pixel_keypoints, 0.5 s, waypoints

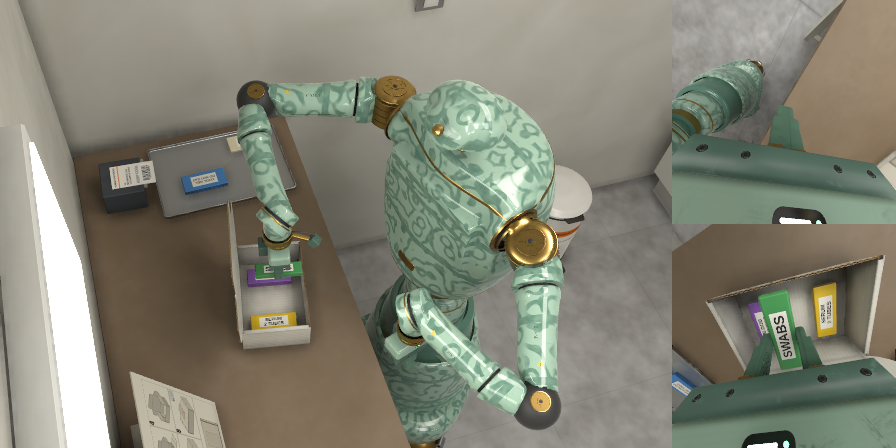R -139 104 1855, -6 58 81, 13 81 -57, 33. L 158 306 1706, -1 64 76, -82 43 -37, 0. Base. Camera 1705, 5 -58 -81

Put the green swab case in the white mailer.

R440533495439563494441587496 L575662500567708500574702500 B500500500
